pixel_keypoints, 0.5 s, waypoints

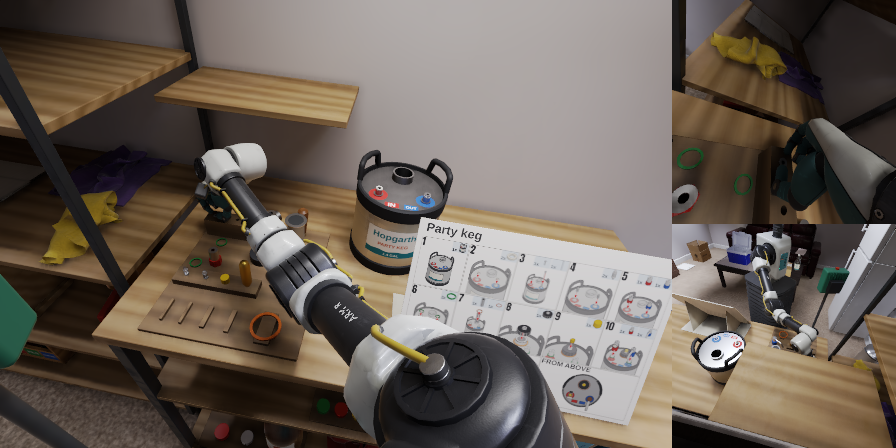R -303 -19 831, -10 74 66, -84 -42 34, 8, tips 17 31 106, 18 63 107, 7 44 74, -10 40 66, -22 39 59. Base. Head -56 38. Camera 609, 7 -75 -65

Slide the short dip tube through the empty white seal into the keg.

R373425494385489493375481496t500500500i500500500m500500500r500500500l500500500 B500500500
